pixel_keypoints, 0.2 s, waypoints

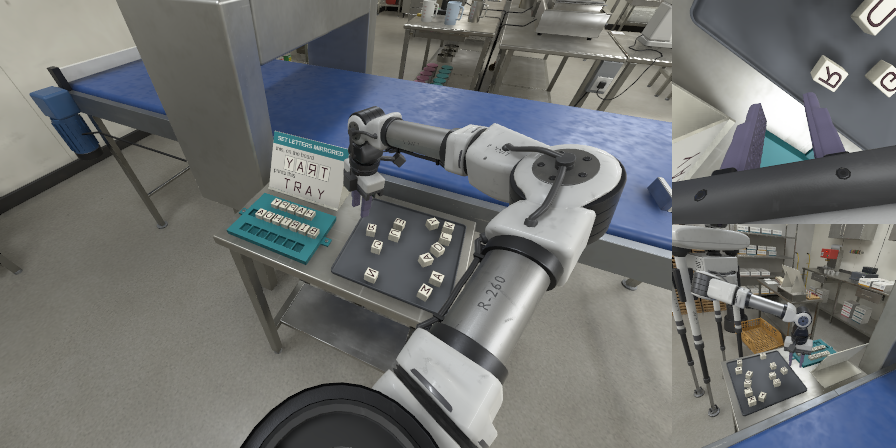R 63 -44 735, 0 69 72, 45 65 -61, 35. Base. Head 2 46. Camera 559, 0 -70 -72

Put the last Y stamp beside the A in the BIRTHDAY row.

R550417497542464500545485494 B500500500
